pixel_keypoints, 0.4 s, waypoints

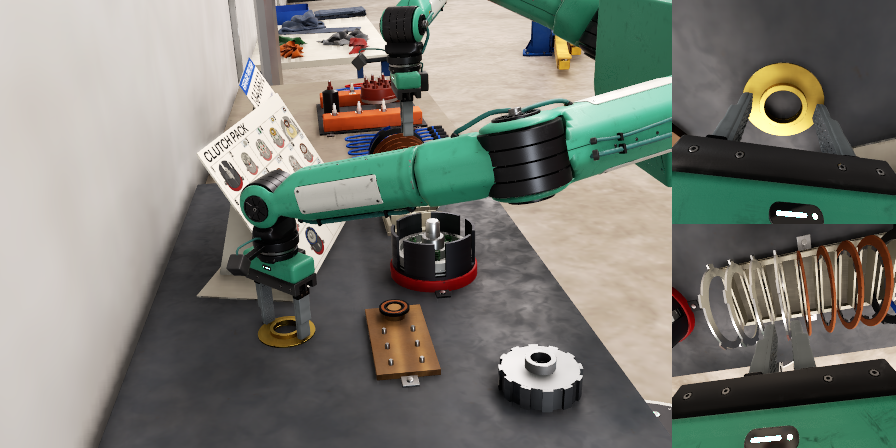R 148 -198 1476, 8 92 38, -4 -38 92, 16. L -79 155 1120, 7 92 39, -75 -21 63, 68. Camera 1450, -7 -92 -39

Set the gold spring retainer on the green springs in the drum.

R567270500 L441544501436638492462654509
